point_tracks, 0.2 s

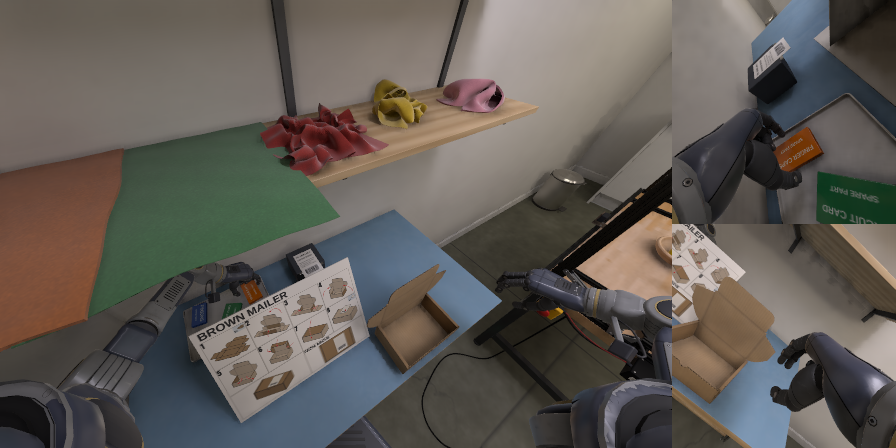R 449 186 580, -26 46 85, -62 -75 22, 36, tips 14 21 124, 23 72 125, 7 72 125, -10 40 66, -21 39 59. L -323 235 826, -2 69 72, -80 42 -42, 40, tips 15 -8 125, 15 -83 125, 6 -43 74, -10 -40 66, -21 -39 59. Base. Head 0 45. Camera 1592, 0 -70 -71
0: (560.0, 284.5, 0.478)
1: (517.2, 303.9, 0.574)
2: (500.0, 286.1, 0.586)
3: (0.014, 0.021, 0.124)
4: (0.023, 0.072, 0.125)
5: (0.007, 0.072, 0.125)
6: (-0.010, 0.040, 0.066)
7: (-0.021, 0.039, 0.059)
10: (237.8, 269.0, 0.740)
11: (239.4, 291.1, 0.814)
12: (255.2, 282.2, 0.839)
13: (0.015, -0.008, 0.125)
14: (0.015, -0.083, 0.125)
15: (0.006, -0.043, 0.074)
16: (-0.010, -0.040, 0.066)
17: (-0.021, -0.039, 0.059)
base: (0.000, 0.000, 0.000)
head: (-0.002, 0.786)

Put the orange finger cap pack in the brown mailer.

0: (560.0, 284.7, 0.478)
1: (517.1, 304.0, 0.574)
2: (500.1, 286.3, 0.586)
3: (0.015, 0.021, 0.124)
6: (-0.010, 0.040, 0.065)
10: (239.7, 272.0, 0.753)
11: (240.6, 293.5, 0.827)
12: (256.9, 284.3, 0.854)
13: (0.015, -0.006, 0.125)
14: (0.015, -0.088, 0.125)
15: (0.006, -0.043, 0.075)
16: (-0.010, -0.040, 0.067)
17: (-0.021, -0.039, 0.060)
head: (-0.004, 0.786)
